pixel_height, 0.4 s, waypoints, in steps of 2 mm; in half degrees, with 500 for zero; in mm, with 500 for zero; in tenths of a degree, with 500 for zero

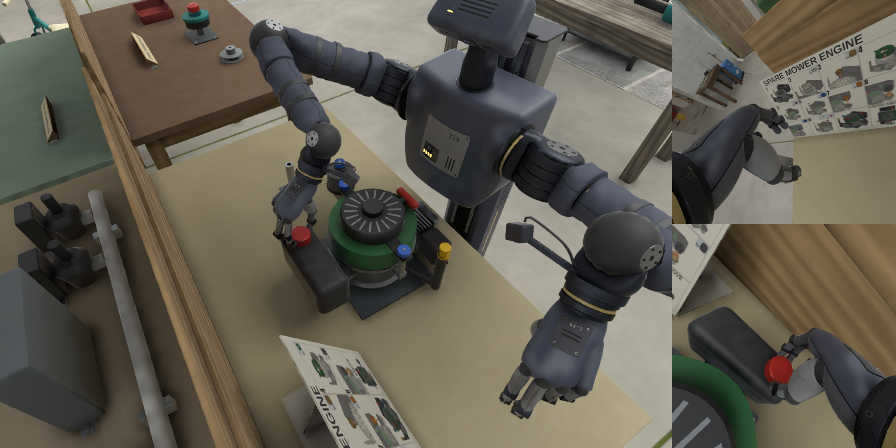R -114 707 575, 1 100 0, -74 1 -67, 39, tips 16 20 124, 24 74 126, 6 73 125, -10 43 56, -22 41 51. L 232 566 196, 0 100 0, 57 0 82, 63, tips 15 -8 124, 24 -85 125, 6 -85 125, -10 -40 66, -21 -39 60. Base. Camera 1639, -3 76 65, 100 4 0

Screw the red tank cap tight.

R299233465501598501485t503520496i498489498m501490497r500500500l501500501 L523376536500500500500t500500500i500500500m500499500r500500500l500500500
